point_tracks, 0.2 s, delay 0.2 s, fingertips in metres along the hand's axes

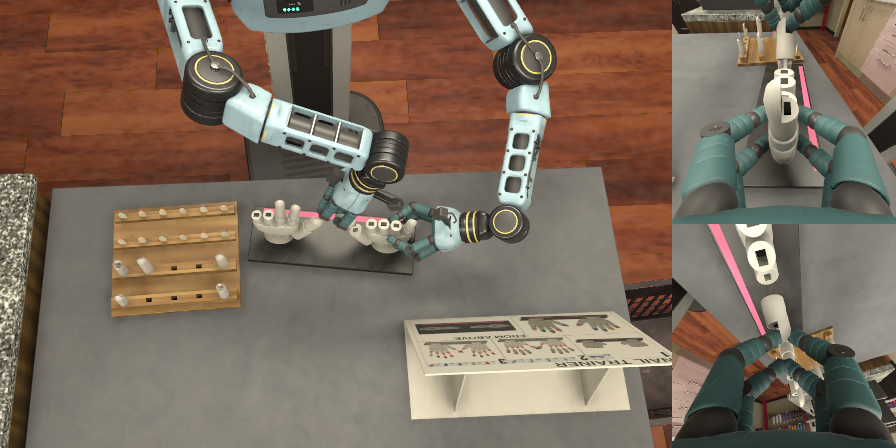R -9 -24 1380, -42 38 82, -24 83 -51, 1, tips 19 -7 130, 19 11 131, -19 5 130, -19 -4 130. L 120 17 1449, -91 7 41, 8 -93 36, 21, tips 19 18 129, 19 -19 130, -19 -19 130, -19 18 130. Base. Camera 1445, 0 -36 -93
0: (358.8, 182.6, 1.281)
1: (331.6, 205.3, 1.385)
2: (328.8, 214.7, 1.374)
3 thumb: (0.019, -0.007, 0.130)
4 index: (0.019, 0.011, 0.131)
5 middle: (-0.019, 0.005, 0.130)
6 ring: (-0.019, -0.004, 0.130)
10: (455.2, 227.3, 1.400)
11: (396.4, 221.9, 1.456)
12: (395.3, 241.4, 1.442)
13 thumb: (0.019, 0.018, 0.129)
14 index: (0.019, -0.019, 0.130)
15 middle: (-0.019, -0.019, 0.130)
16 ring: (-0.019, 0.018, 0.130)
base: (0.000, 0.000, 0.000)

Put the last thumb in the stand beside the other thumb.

0: (358.7, 186.5, 1.295)
1: (331.7, 209.1, 1.399)
2: (329.2, 217.7, 1.389)
3 thumb: (0.019, 0.019, 0.114)
4 index: (0.019, -0.031, 0.096)
5 middle: (-0.019, -0.031, 0.100)
6 ring: (-0.019, 0.031, 0.101)
10: (455.3, 227.6, 1.402)
11: (396.4, 225.6, 1.455)
12: (395.7, 238.2, 1.446)
13 thumb: (0.019, -0.005, 0.118)
14 index: (0.019, 0.019, 0.107)
15 middle: (-0.019, 0.019, 0.107)
16 ring: (-0.019, -0.018, 0.108)
